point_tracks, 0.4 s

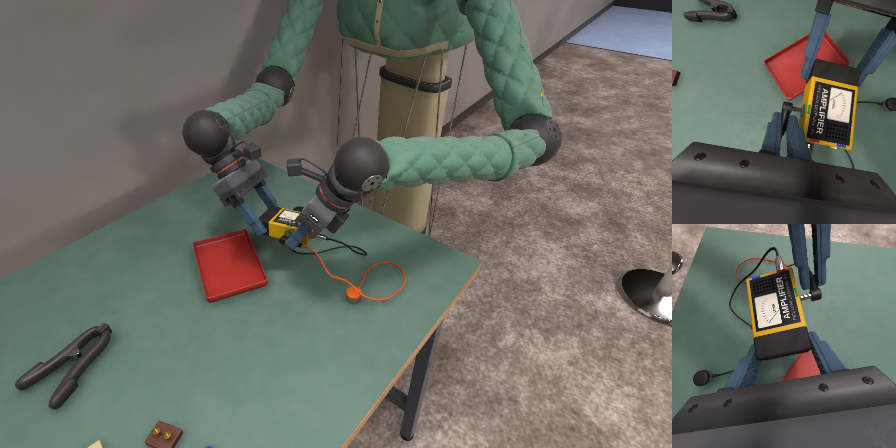R -141 -8 855, 53 81 26, -33 48 -81, 65. L -78 30 785, -57 61 55, 33 -45 83, 10. Camera 662, 0 -78 -63
0: (232.7, 170.4, 0.824)
1: (276.4, 209.7, 0.890)
2: (257.3, 229.0, 0.821)
10: (329.5, 198.3, 0.718)
11: (297.1, 235.0, 0.797)
12: (290.7, 242.5, 0.772)

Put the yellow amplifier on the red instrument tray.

0: (232.4, 170.2, 0.824)
1: (275.1, 210.7, 0.884)
2: (257.8, 227.7, 0.824)
10: (329.7, 197.4, 0.720)
11: (296.8, 235.1, 0.796)
12: (292.4, 240.2, 0.779)
